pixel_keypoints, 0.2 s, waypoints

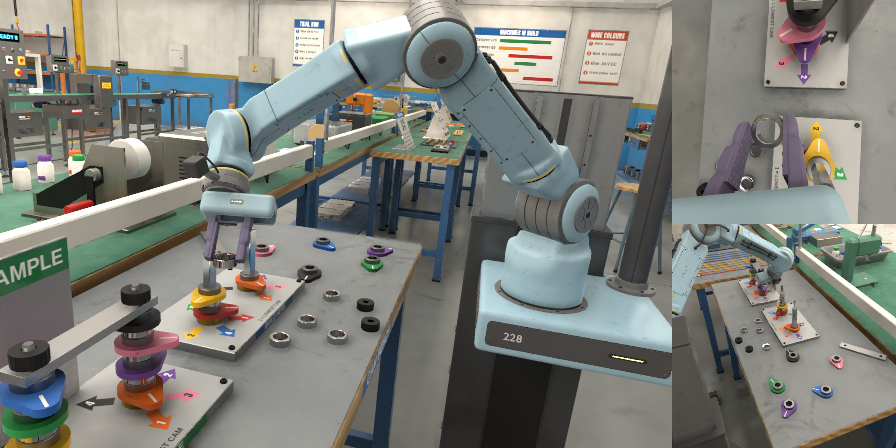R -172 39 712, -8 91 -41, -100 -7 4, 33. Camera 404, 6 -96 -27

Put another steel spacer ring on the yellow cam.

R379396545383501551355498546
